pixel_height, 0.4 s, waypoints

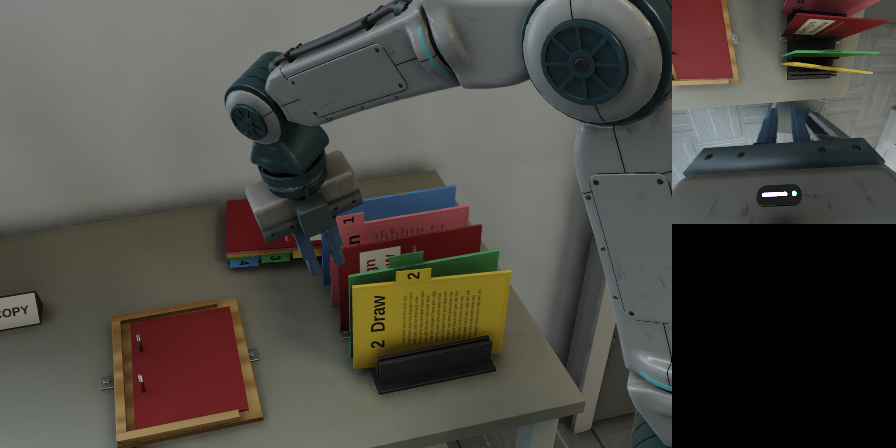R -26 584 742, 20 97 13, 92 -23 31, 18. Base. Camera 848, -1 59 81, 100 2 0

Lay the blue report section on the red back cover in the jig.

R326211243524580497500 B500500500
